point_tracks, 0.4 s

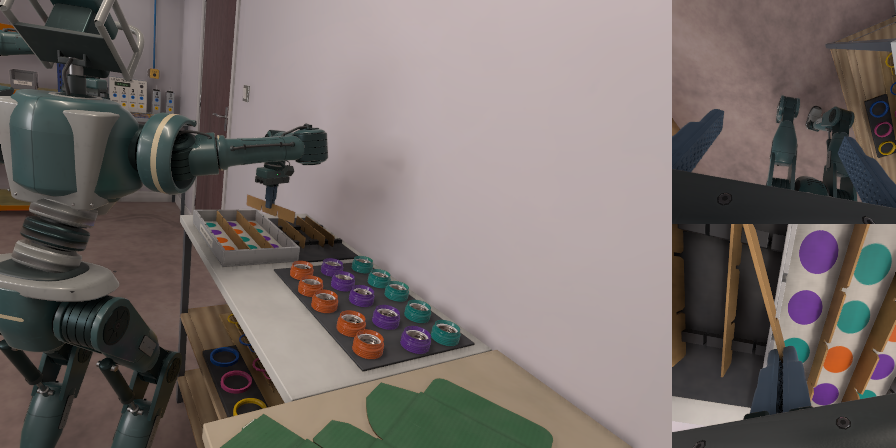R -215 -65 1402, -15 94 30, -58 16 -80, 2. L -757 -318 1297, -15 94 30, 98 17 -6, 110. Base. Camera 499, 15 -94 -30
0: (272.9, 167.2, 1.366)
1: (271.5, 202.8, 1.410)
2: (266.7, 203.6, 1.393)
10: (83.9, 76.4, 1.261)
11: (105.4, 121.2, 1.293)
12: (64.6, 114.4, 1.301)
base: (0.000, 0.000, 0.000)

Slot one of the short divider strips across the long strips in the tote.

0: (262.8, 165.0, 1.369)
1: (260.8, 200.4, 1.415)
2: (257.9, 201.6, 1.396)
10: (83.9, 76.4, 1.261)
11: (105.4, 121.3, 1.293)
12: (64.6, 114.4, 1.301)
